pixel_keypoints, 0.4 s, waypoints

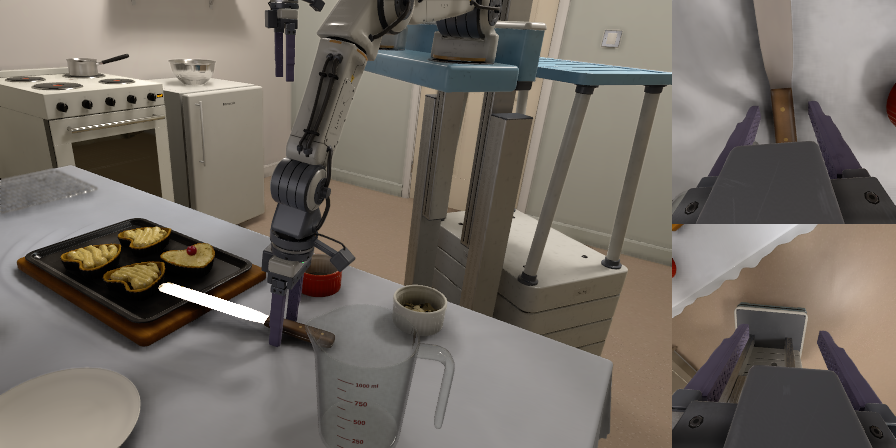R -120 -349 1111, -4 92 39, -36 -38 85, 80. L -83 163 766, -13 90 42, 30 -37 88, 56. Camera 471, 4 -92 -39

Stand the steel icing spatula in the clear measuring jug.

R448191500 L455554501452641481442662520
